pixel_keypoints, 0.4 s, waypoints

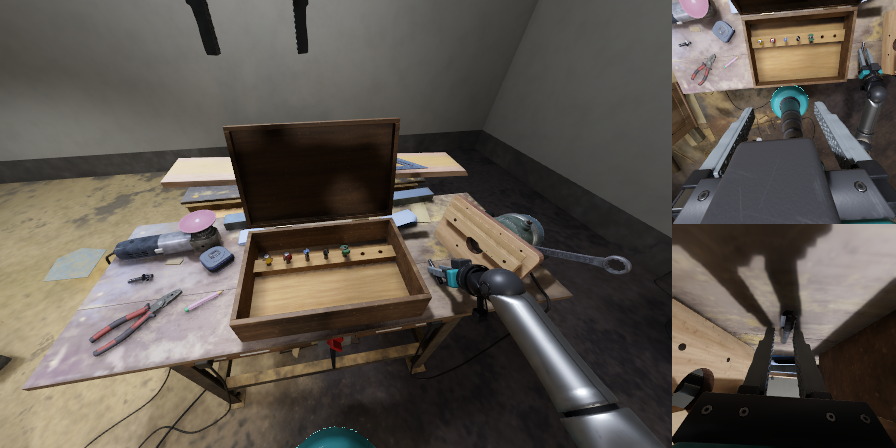R 294 132 651, -8 6 100, -99 9 -9, 24. L -82 -190 231, 0 74 68, 99 -11 12, 80. Camera 1334, 0 -74 -68

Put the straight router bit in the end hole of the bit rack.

R626579501602566499596567502 L378061503
